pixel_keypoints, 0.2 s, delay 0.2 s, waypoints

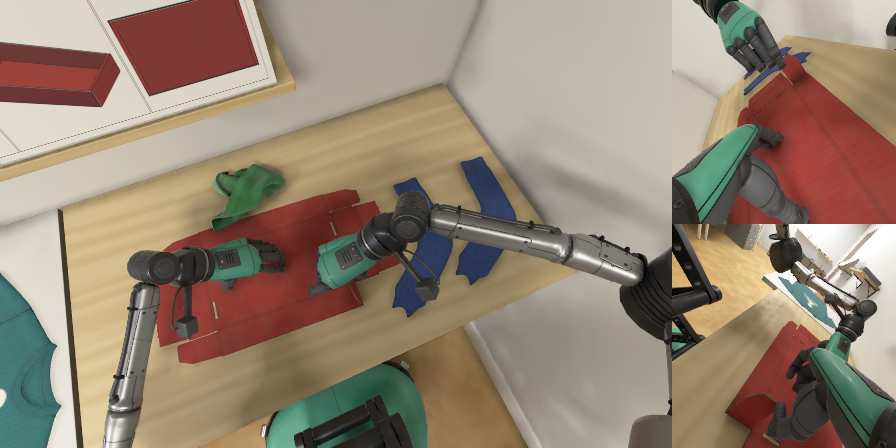R 4 115 599, -7 41 91, -92 33 -22, 22, tips 17 21 106, 17 72 108, 6 43 74, -10 40 66, -22 39 59. L -174 112 668, 2 36 93, -93 35 -12, 96, tips 15 11 122, 21 -106 124, 4 -107 125, -13 -107 122, -28 -104 102. Base. Camera 676, 0 -38 -93

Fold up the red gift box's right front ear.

R509560489514580492491594490t500498502i500500500m500500500r500500500l500500500 L403558523395595516442567518t502498501m501510502 B500500500
